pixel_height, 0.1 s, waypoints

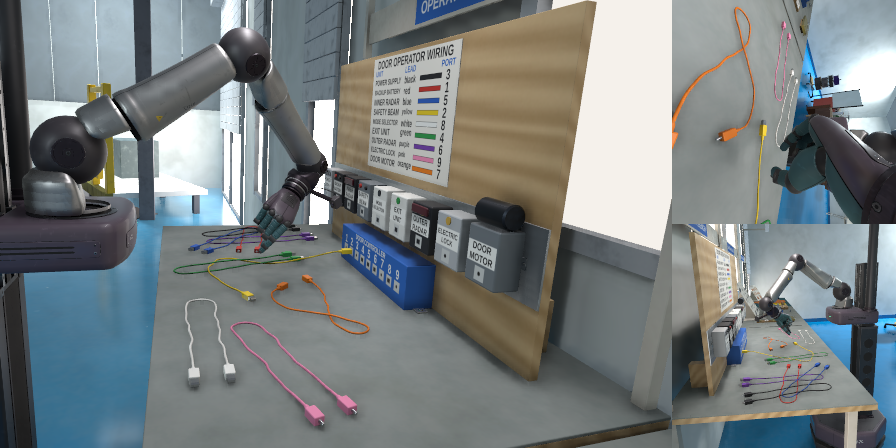R -148 291 1082, -55 84 -3, 5 0 -100, 16, tips 15 25 124, 15 68 126, 7 43 74, -10 40 66, -21 40 59. Base. Camera 392, 1 21 98, 100 -6 0

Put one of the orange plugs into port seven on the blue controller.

R268239107497544476500t500500500i499500500m500500499r500501499l500500500 B500500499
